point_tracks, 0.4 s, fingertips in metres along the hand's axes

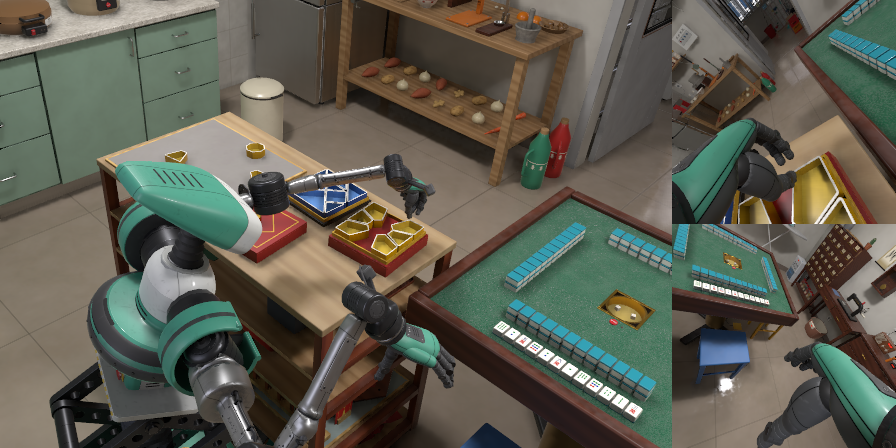R 137 270 1241, -6 80 60, 99 -2 12, 96, tips 15 -12 123, 21 106 124, 4 106 125, -13 107 122, -28 104 102. L 218 -33 1949, -5 77 64, -62 48 -62, 14, tips 15 -33 124, 24 -61 125, 6 -61 125, -10 -41 64, -22 -40 58. Base. Camera 1194, 6 -81 -58
0: (419.4, 325.2, 1.169)
1: (379.2, 373.8, 1.234)
2: (442.0, 371.0, 1.248)
3 thumb: (0.015, -0.012, 0.123)
4 index: (0.021, 0.106, 0.124)
5 middle: (0.004, 0.106, 0.125)
6 ring: (-0.013, 0.107, 0.122)
7 little: (-0.028, 0.104, 0.102)
10: (416.9, 176.9, 1.873)
11: (408.4, 214.0, 1.938)
12: (415.0, 208.5, 1.959)
13 thumb: (0.015, -0.033, 0.124)
14 index: (0.024, -0.061, 0.125)
15 middle: (0.006, -0.061, 0.125)
16 ring: (-0.010, -0.041, 0.064)
17 little: (-0.022, -0.040, 0.058)
base: (0.000, 0.000, 0.000)

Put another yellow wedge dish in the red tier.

0: (419.0, 324.4, 1.170)
1: (378.9, 373.1, 1.235)
2: (441.7, 370.4, 1.248)
10: (390.8, 166.3, 1.899)
11: (382.3, 203.0, 1.965)
12: (391.6, 199.2, 1.981)
16 ring: (-0.010, -0.041, 0.065)
17 little: (-0.021, -0.039, 0.059)
